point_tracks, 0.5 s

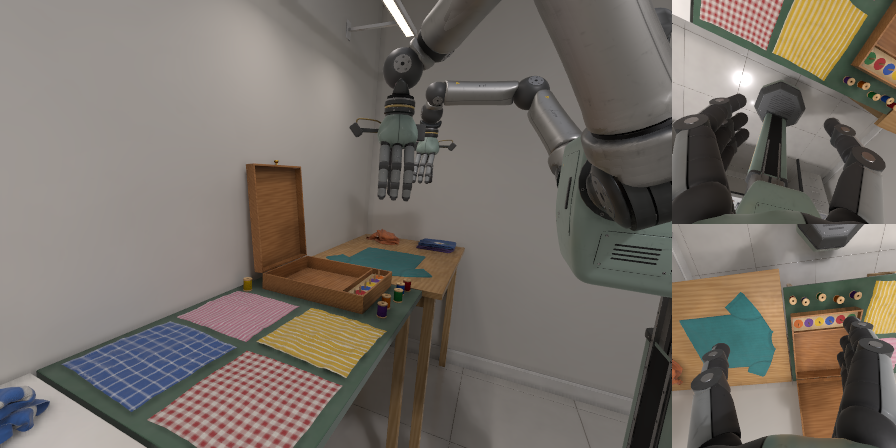R 326 -165 1193, -5 99 16, -47 12 -87, 126, tips 0 -75 145, 23 74 147, 0 74 147, -23 74 147. L 117 -70 672, -6 99 16, 12 -15 98, 90, tips 0 58 146, 23 -50 147, 0 -50 147, -23 -50 147. Base. Camera 437, 5 -99 -16
0: (427.5, 144.2, 1.174)
1: (428.7, 178.0, 1.257)
2: (419.4, 177.8, 1.129)
3: (0.000, -0.075, 0.145)
4: (0.023, 0.074, 0.147)
5: (0.000, 0.074, 0.147)
6: (-0.023, 0.074, 0.147)
10: (396.8, 128.7, 0.653)
11: (390.6, 187.7, 0.726)
12: (393.2, 190.2, 0.618)
13: (0.000, 0.058, 0.146)
14: (0.023, -0.050, 0.147)
15: (0.000, -0.050, 0.147)
16: (-0.023, -0.050, 0.147)
base: (0.000, 0.000, 0.000)

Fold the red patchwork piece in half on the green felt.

0: (427.6, 144.2, 1.174)
1: (428.7, 177.9, 1.257)
2: (419.3, 177.8, 1.129)
10: (398.5, 153.9, 0.639)
11: (387.1, 212.1, 0.694)
12: (400.2, 217.3, 0.622)
13: (0.000, 0.041, 0.145)
14: (0.023, -0.029, 0.147)
15: (0.000, -0.029, 0.147)
16: (-0.023, -0.029, 0.147)
